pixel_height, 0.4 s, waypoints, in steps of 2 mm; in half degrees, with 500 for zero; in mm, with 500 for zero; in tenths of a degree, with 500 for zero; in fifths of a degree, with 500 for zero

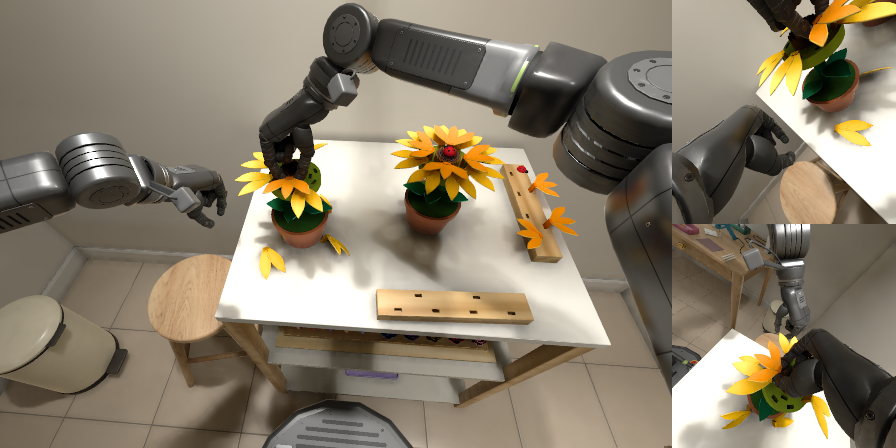R -77 366 381, 0 98 -18, -100 0 2, 2, tips 15 35 124, 16 59 125, 6 44 72, -10 40 64, -21 39 58. L -228 455 369, 0 100 0, -40 0 -92, 7, tips 15 -31 124, 15 -62 125, 7 -44 74, -10 -40 66, -22 -39 59. Base. Head 5 49. Camera 1358, 0 79 61, 100 0 0

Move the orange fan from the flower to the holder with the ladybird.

R289159515500504500498t500502500i501497499m500500500r500500500l500500501 L214215451t500500500i500501500m500500500r500500500l500500500 B500500500
